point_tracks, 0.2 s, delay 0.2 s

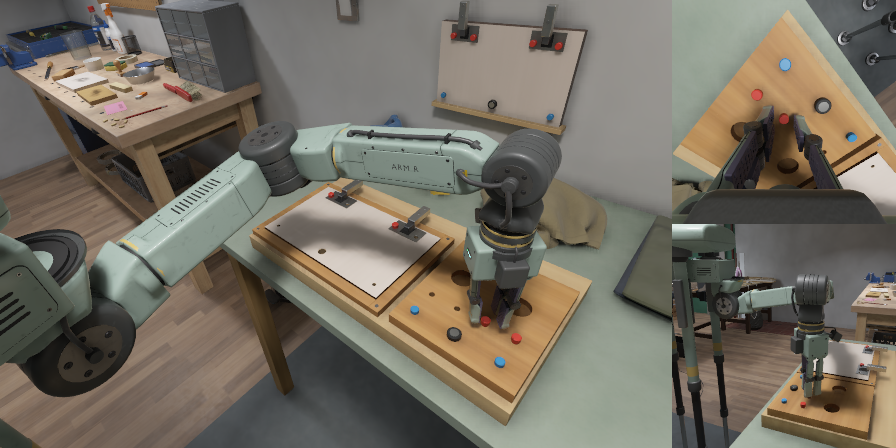R 228 129 581, 9 78 62, -100 8 5, 25. Base. Camera 571, -10 -78 -62
0: (500.9, 250.4, 0.506)
1: (502.6, 308.3, 0.579)
2: (471.8, 310.3, 0.582)
base: (0.000, 0.000, 0.000)

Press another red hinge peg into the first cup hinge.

0: (499.4, 257.0, 0.514)
1: (494.9, 313.6, 0.587)
2: (477.2, 314.8, 0.589)
